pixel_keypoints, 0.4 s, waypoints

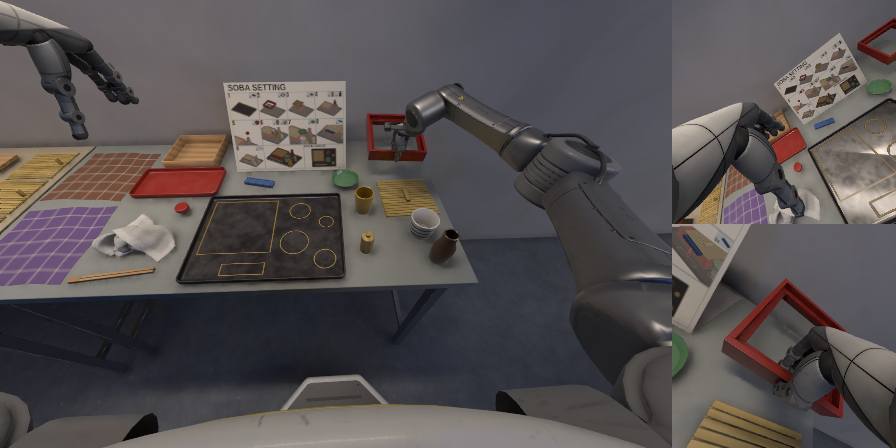R 216 -245 832, 1 64 77, 3 -77 64, 4, tips 16 37 133, 25 58 134, 5 57 134, -11 61 130. L -377 -185 383, 0 64 77, 5 77 -64, 104, tips 9 10 133, 25 -112 135, 6 -113 135, -11 -113 131. Base. Head -3 50. Camera 1390, 0 -64 -77

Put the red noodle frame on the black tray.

R566341408558397421557393414t500537481i496477488m500490496r500496498 L200187500 B500500500 E500500
